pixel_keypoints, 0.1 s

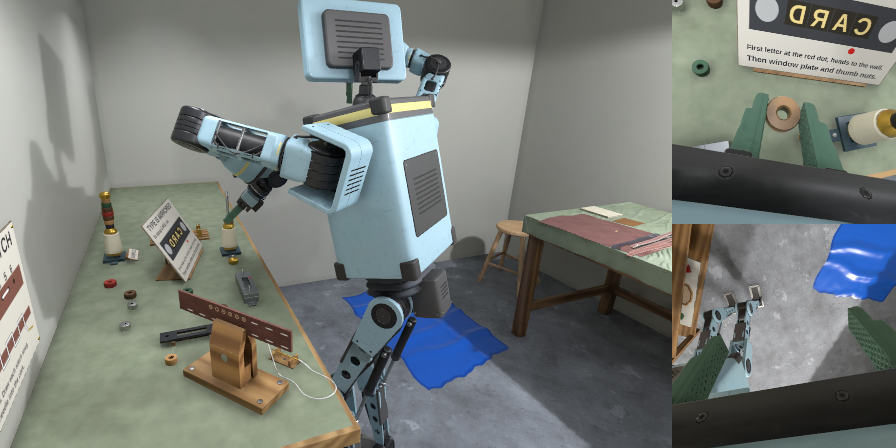R 83 -489 1668, -3 94 33, 54 -26 80, 110. L -341 -19 1351, -72 67 20, -4 -32 95, 29. Base. Camera 625, 2 -94 -33

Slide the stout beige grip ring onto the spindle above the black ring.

R521266500 L419440509397474514393479523 B500500500
